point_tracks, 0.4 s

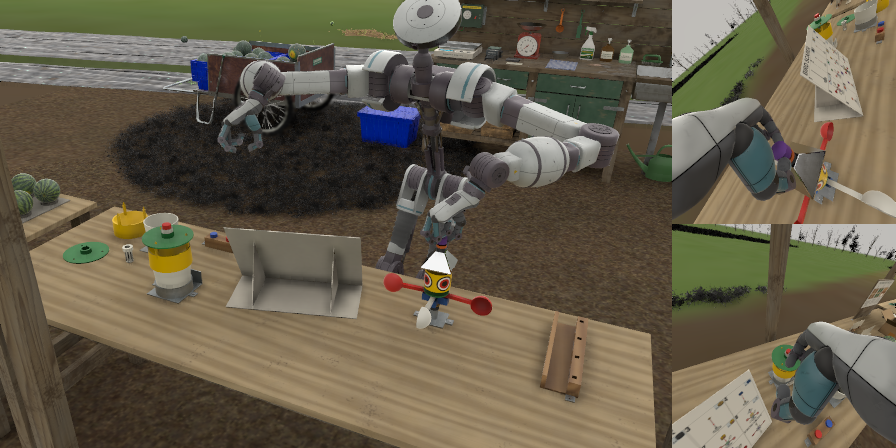R -294 -225 1849, 10 99 10, -95 13 -29, 20, tips 24 30 133, 25 87 135, 8 54 93. L 309 57 1713, -1 89 45, 93 -16 34, 12, tips 25 -35 133, 26 -80 135, 9 -55 80. Base. Camera 1085, 1 -89 -45
0: (236.9, 112.8, 1.836)
1: (247.9, 150.7, 1.855)
2: (235.1, 152.0, 1.843)
3: (0.024, 0.030, 0.133)
4: (0.025, 0.087, 0.135)
5: (0.008, 0.054, 0.093)
10: (444.9, 205.3, 1.659)
11: (445.7, 241.6, 1.719)
12: (436.2, 243.5, 1.708)
13: (0.025, -0.035, 0.133)
14: (0.026, -0.080, 0.135)
15: (0.009, -0.055, 0.080)
base: (0.000, 0.000, 0.000)

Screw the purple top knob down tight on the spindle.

0: (236.8, 112.8, 1.836)
1: (247.8, 150.7, 1.854)
2: (235.0, 151.9, 1.843)
5: (0.008, 0.054, 0.092)
10: (444.1, 205.1, 1.657)
11: (443.4, 242.8, 1.710)
12: (436.5, 241.8, 1.715)
13: (0.025, -0.039, 0.131)
14: (0.027, -0.073, 0.133)
15: (0.009, -0.056, 0.078)
